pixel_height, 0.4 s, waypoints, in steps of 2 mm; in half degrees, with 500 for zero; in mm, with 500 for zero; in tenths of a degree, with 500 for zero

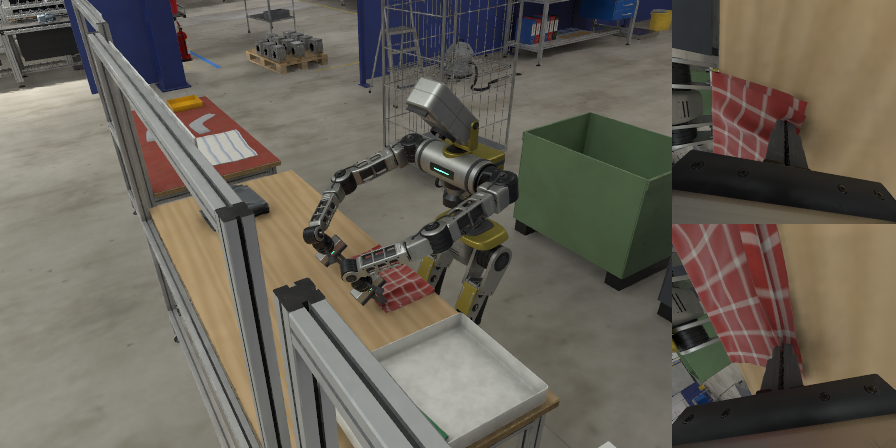R -33 1154 1643, 51 82 27, -73 57 -38, 3. L 90 1154 1414, 50 83 26, -73 56 -38, 3. Base. Camera 1977, -3 51 86, 100 6 0

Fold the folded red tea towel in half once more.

R345261414499500501502 L382298414499499500502 B500500500
